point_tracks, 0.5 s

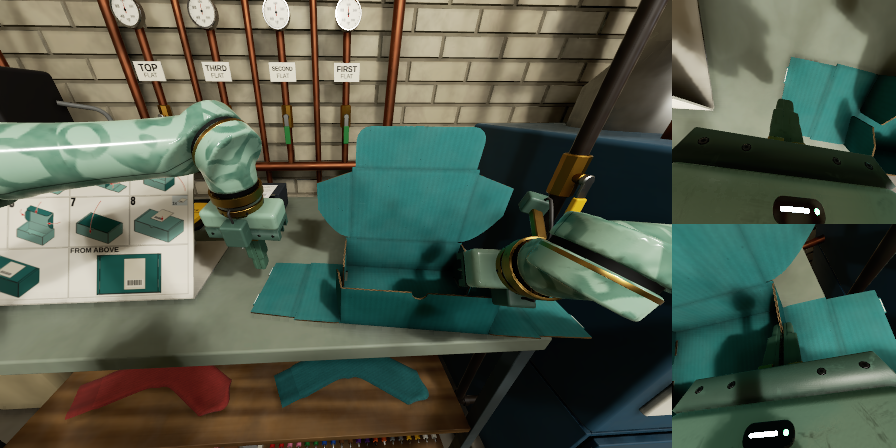R 235 88 389, 6 27 96, 100 4 -8, 2. L -134 66 400, 2 78 63, 100 4 -8, 0. Base. Head 5 28. Camera 1156, 0 -88 -47
0: (521.0, 268.3, 0.273)
1: (463.4, 273.1, 0.390)
2: (476.8, 273.8, 0.388)
10: (240.8, 204.1, 0.324)
11: (265.3, 260.0, 0.399)
12: (254.5, 259.4, 0.401)
base: (0.000, 0.000, 0.000)
head: (0.086, 0.489)

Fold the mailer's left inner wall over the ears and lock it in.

0: (519.1, 270.7, 0.277)
1: (463.3, 275.2, 0.393)
2: (475.3, 275.9, 0.391)
10: (239.7, 208.9, 0.359)
11: (257.7, 268.5, 0.414)
12: (247.3, 267.9, 0.416)
